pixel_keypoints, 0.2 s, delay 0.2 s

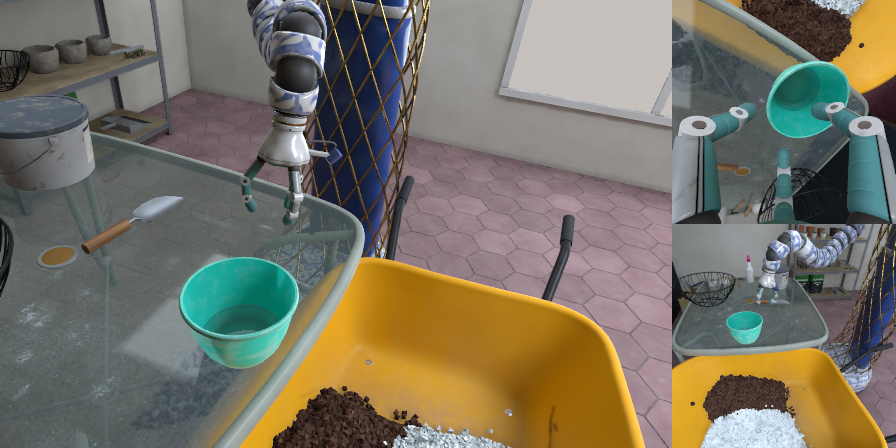R -111 -31 883, -18 91 37, -43 27 -86, 71, tips 0 -44 147, 38 22 147, -38 22 147. Camera 1474, 7 -82 -57

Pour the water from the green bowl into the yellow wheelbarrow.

R449418533452497533427517530t500500500i500501499m500501499
